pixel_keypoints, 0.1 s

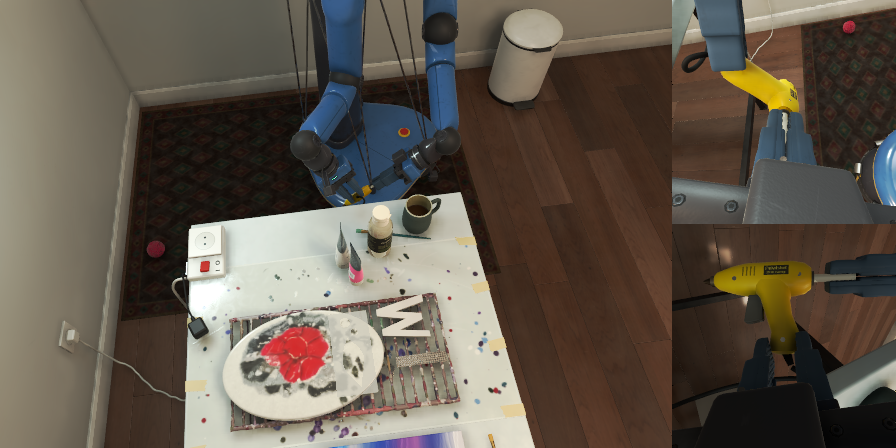R 52 -81 1409, 57 51 65, 80 -54 -27, 22. L 120 -116 1456, -79 47 40, 1 -64 77, 5. Camera 1886, -5 -50 -86

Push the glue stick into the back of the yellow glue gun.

R493417500516457498522450502 L574406504539437500539442505
